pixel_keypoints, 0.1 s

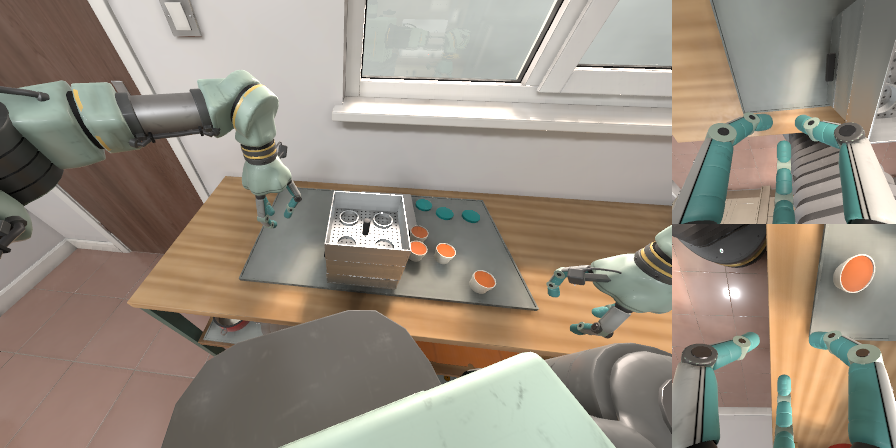R 469 167 434, 0 68 73, 57 -60 56, 65, tips 0 -40 146, 35 20 147, -35 20 147. L -138 -20 522, 0 69 72, 95 -22 21, 31, tips 0 23 146, 21 -12 147, -20 -12 146. Base. Camera 1298, 0 -69 -73

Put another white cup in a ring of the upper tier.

R799579502740652505738602498t500500500i500500500m500500500 L429419502452481503427489500t500500500i500499499m500500500 B496493556
